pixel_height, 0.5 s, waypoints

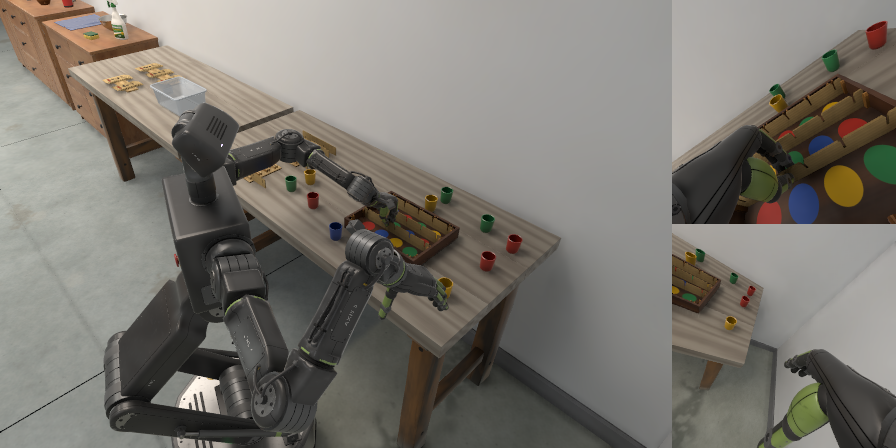R 145 721 649, 0 100 0, 93 0 38, 96, tips 15 -12 123, 21 106 124, 4 106 125, -13 107 122, -28 104 102. L 175 964 1244, 12 99 4, -68 11 -72, 0, tips 14 -38 124, 23 -51 125, 6 -52 126, -11 -43 56, -22 -42 51. Base. Camera 1012, 0 62 79, 100 0 0

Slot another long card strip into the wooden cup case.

R407305292 L388218058500502500535t501518500i500479500m500479499r500503503l500502503 B500500500
